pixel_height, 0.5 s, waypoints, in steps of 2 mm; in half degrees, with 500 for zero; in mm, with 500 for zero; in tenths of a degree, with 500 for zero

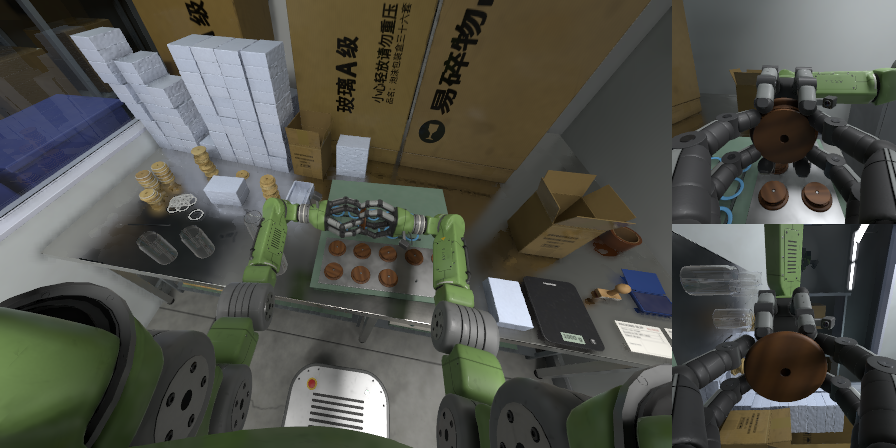R 78 526 428, -99 0 13, 0 -100 0, 49, tips 19 -32 146, 18 32 146, -18 33 146, -18 -31 146. L 68 524 430, 99 -1 -11, -11 0 -99, 41, tips 19 28 146, 18 -28 146, -18 -29 146, -18 29 146. Base. Camera 1524, 0 79 61, 100 0 0

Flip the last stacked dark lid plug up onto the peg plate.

R361218499500500500524t500488501i500512501m500511501r500487501 L358217500500500500485t500492498i500513497m500514496r500485496 B500500500
